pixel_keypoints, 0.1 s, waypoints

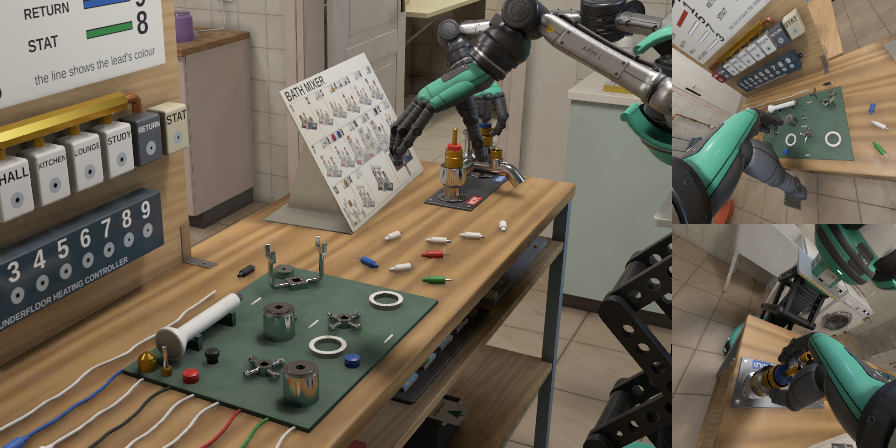R 331 -214 2006, 1 93 37, 66 27 -70, 42, tips 15 18 124, 23 75 125, 6 75 125, -10 40 66, -21 39 59. L 147 -99 1282, 0 93 37, 100 1 -2, 96, tips 15 12 123, 21 -106 124, 4 -106 125, -13 -107 122, -28 -104 102. Base. Camera 648, 0 -93 -36

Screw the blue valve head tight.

R649275500640352497655358503t500511500i500489500m501490500r500500500l500500500 L606269500 B500499500
